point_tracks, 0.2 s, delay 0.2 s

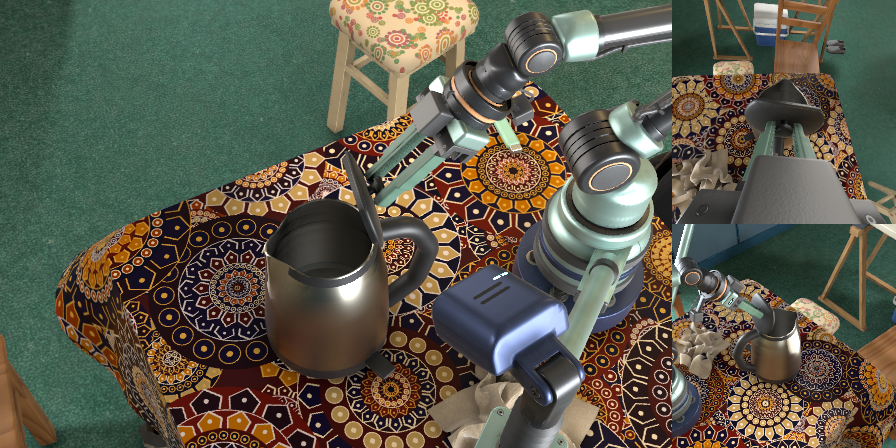R 51 -44 967, -60 55 58, -28 -82 49, 23. Camera 1844, 0 -58 -82
0: (453.0, 116.7, 0.897)
1: (386.5, 199.2, 0.957)
2: (374.7, 168.4, 0.978)

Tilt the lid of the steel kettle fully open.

0: (461.3, 117.6, 0.902)
1: (393.7, 198.7, 0.961)
2: (382.3, 169.4, 0.981)
